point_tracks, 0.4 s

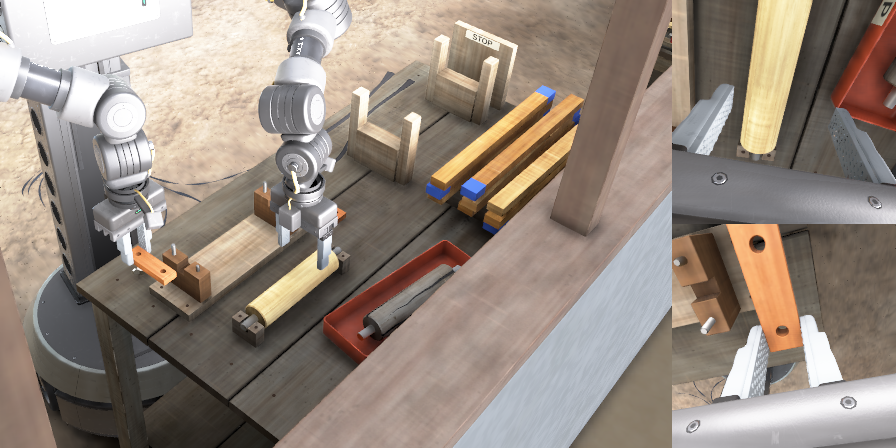R -337 46 1447, -6 74 67, -63 49 -60, 28. L -57 45 1490, -3 76 65, 76 44 -47, 80. Base. Camera 1164, 6 -74 -67
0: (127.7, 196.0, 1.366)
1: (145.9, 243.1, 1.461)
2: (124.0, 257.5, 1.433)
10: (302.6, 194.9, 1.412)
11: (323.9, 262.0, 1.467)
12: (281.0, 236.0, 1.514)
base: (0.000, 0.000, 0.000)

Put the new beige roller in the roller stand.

0: (127.8, 195.8, 1.366)
1: (139.8, 247.1, 1.453)
2: (130.6, 253.1, 1.441)
10: (295.0, 194.5, 1.408)
11: (315.1, 261.0, 1.467)
12: (271.8, 233.8, 1.511)
